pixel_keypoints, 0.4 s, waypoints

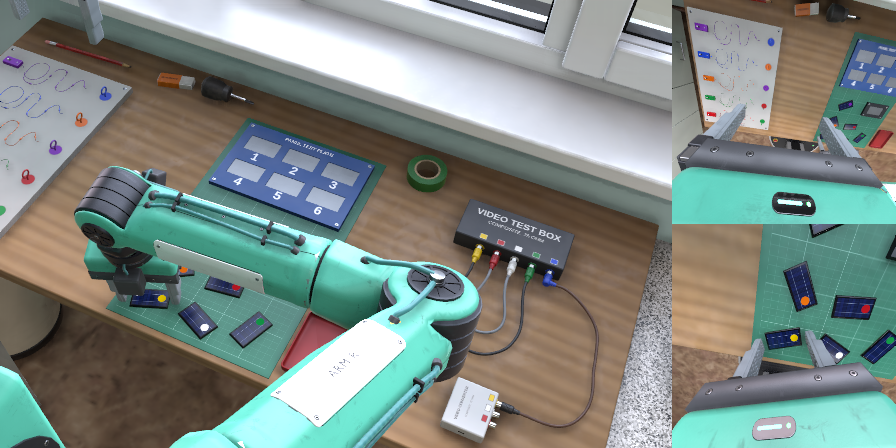R -255 94 1049, -2 54 84, 100 6 -1, 62. L -371 -271 1025, -3 61 79, 91 34 -23, 110. Camera 912, 3 -61 -79

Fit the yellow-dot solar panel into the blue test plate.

R297538505285601505343606505 L197107500263216500183176500
